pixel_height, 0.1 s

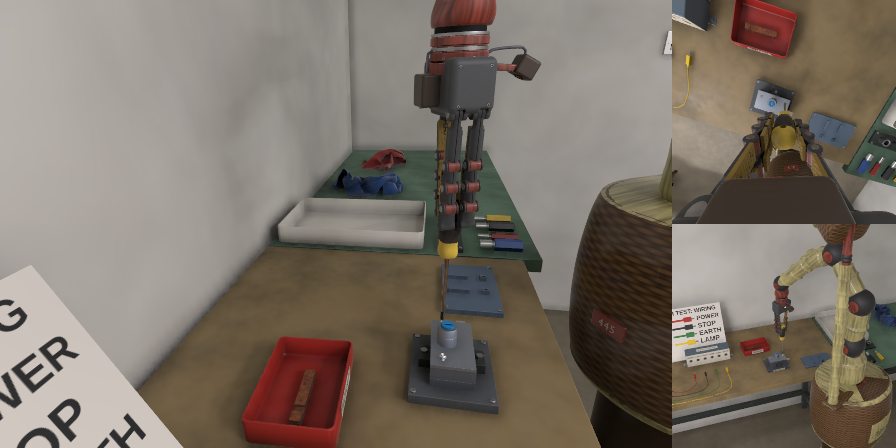R 138 181 510, 0 100 0, -14 0 99, 31. Camera 412, -2 36 93, 100 4 0

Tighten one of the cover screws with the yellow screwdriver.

R449206232500442500470
